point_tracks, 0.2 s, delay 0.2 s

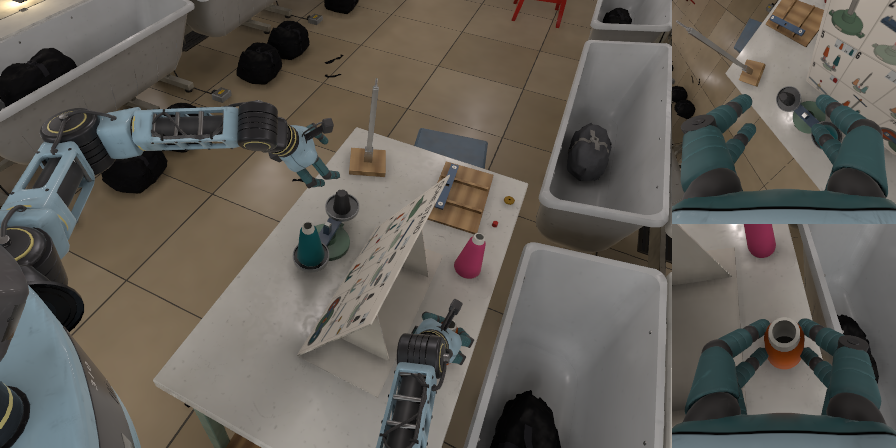R 226 226 949, 40 6 91, 80 46 -38, 27, tips 18 -21 131, 19 22 131, -19 26 131, -19 -26 131. L -30 -132 965, 46 14 88, 29 91 -29, 66, tips 19 41 131, 19 -41 131, -19 -41 131, -19 41 131. Base. Camera 942, 3 -67 -74
0: (433.1, 343.3, 0.839)
1: (434.9, 326.6, 0.958)
2: (455.4, 339.1, 0.940)
3: (0.018, -0.021, 0.131)
4: (0.019, 0.022, 0.131)
5: (-0.019, 0.026, 0.131)
6: (-0.019, -0.026, 0.131)
10: (289.5, 143.3, 0.860)
11: (326.4, 178.1, 0.953)
12: (315.0, 142.3, 0.978)
13: (0.019, 0.041, 0.131)
14: (0.019, -0.041, 0.131)
15: (-0.019, -0.041, 0.131)
16: (-0.019, 0.041, 0.131)
base: (0.000, 0.000, 0.000)

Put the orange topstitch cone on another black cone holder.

0: (435.1, 337.8, 0.824)
1: (440.0, 323.3, 0.940)
2: (454.3, 332.0, 0.928)
3: (0.018, -0.013, 0.128)
4: (0.019, 0.009, 0.127)
5: (-0.019, 0.010, 0.126)
6: (-0.019, -0.011, 0.127)
10: (289.4, 143.4, 0.860)
11: (326.4, 178.1, 0.953)
12: (315.0, 142.3, 0.978)
16: (-0.019, 0.042, 0.131)
